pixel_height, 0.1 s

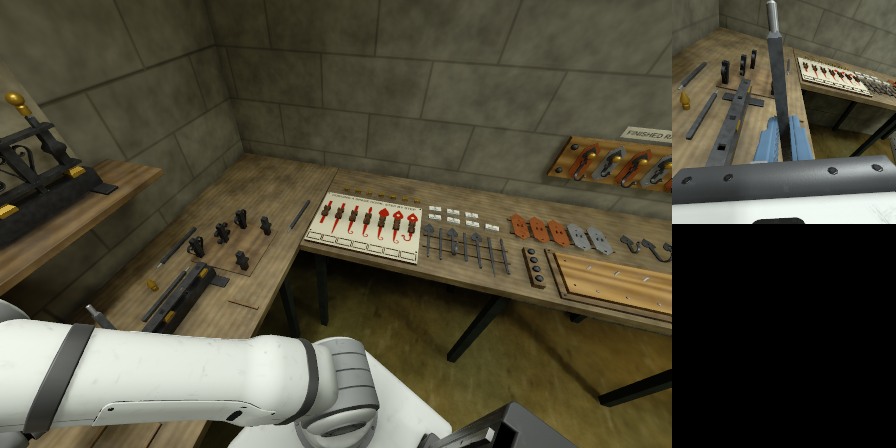R -442 561 210, 36 29 89, 90 -35 -26, 12. Base. Camera 774, 0 70 72, 100 0 0

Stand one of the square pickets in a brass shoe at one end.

R092351211520499518488 B500500500
